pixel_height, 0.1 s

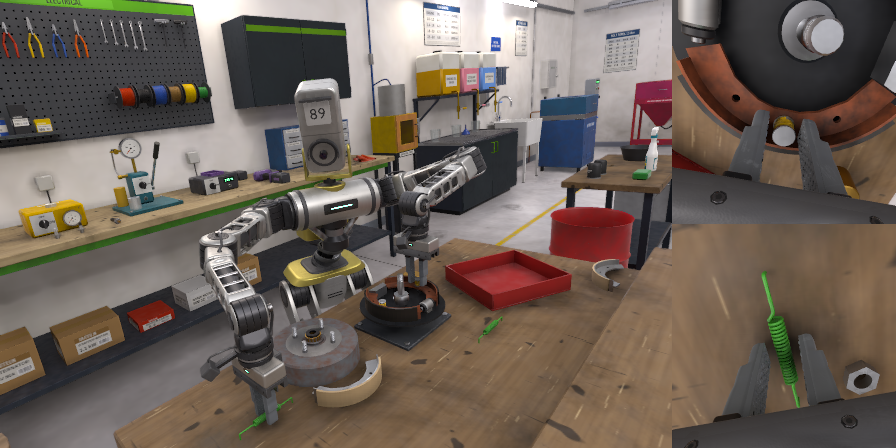R -189 547 637, 0 100 0, -71 0 71, 26. L 171 470 994, 0 100 0, -70 0 71, 26. Base. Camera 567, -3 28 96, 99 10 0

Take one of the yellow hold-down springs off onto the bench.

R265405033500500500500 L416279094500500500474 B500500500
